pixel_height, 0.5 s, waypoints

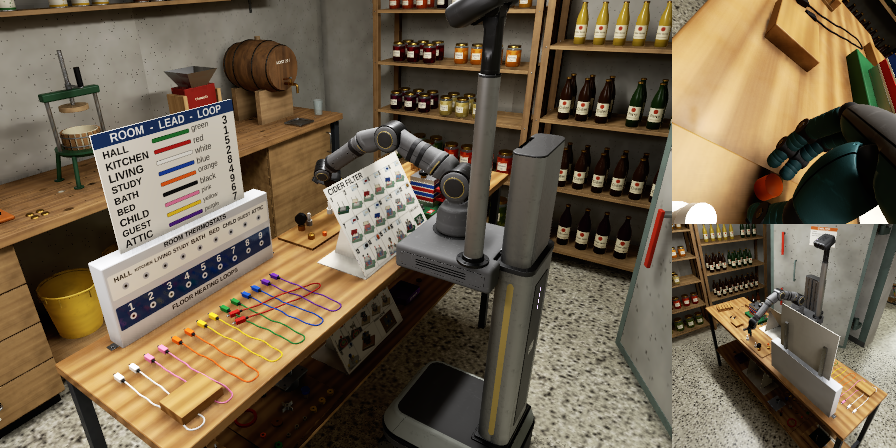R 12 799 1773, 0 100 0, 83 0 56, 28, tips 13 19 105, 20 60 105, 6 60 105. Base. Camera 823, -2 44 90, 100 4 0

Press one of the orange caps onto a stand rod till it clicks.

R346208023500500500488t500506500i500493501m500494501 B500500500
